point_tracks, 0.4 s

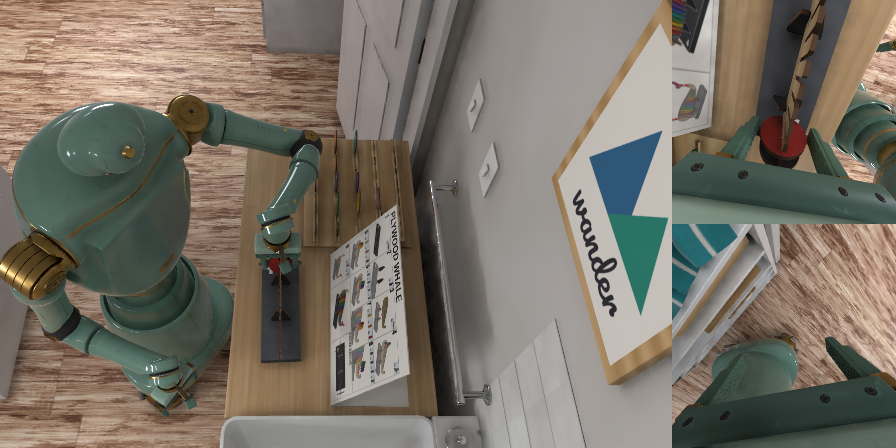R -433 470 1559, -5 53 84, -52 71 -48, 110. L -148 104 1475, -4 53 85, -100 2 -7, 67. Base. Camera 2200, 5 -53 -85
0: (170.0, 380.0, 1.458)
1: (193.4, 373.2, 1.590)
2: (162.9, 413.4, 1.528)
10: (276.6, 239.5, 1.373)
11: (262.0, 263.1, 1.472)
12: (295.2, 262.2, 1.477)
base: (0.000, 0.000, 0.000)

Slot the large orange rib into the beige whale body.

10: (277.1, 231.2, 1.344)
11: (262.1, 256.0, 1.443)
12: (296.0, 254.8, 1.449)
